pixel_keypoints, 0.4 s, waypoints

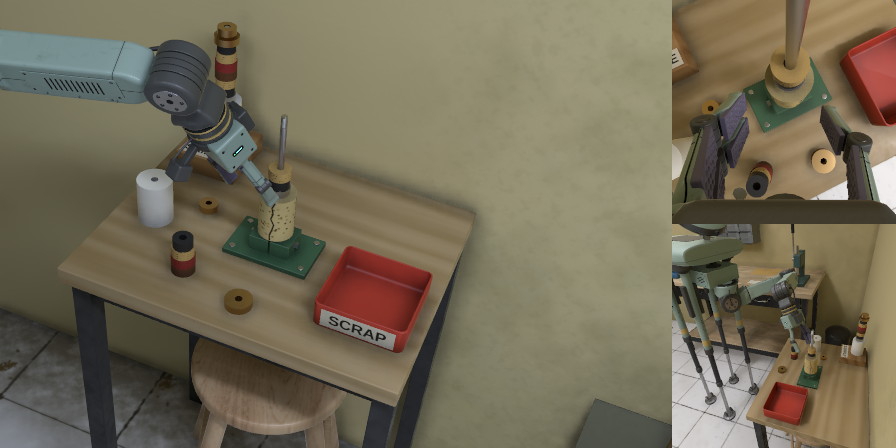R -122 -61 1259, 28 47 84, 67 53 -52, 70. Camera 920, 10 -76 -64

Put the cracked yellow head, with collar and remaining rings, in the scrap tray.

R407405546422438543459484544
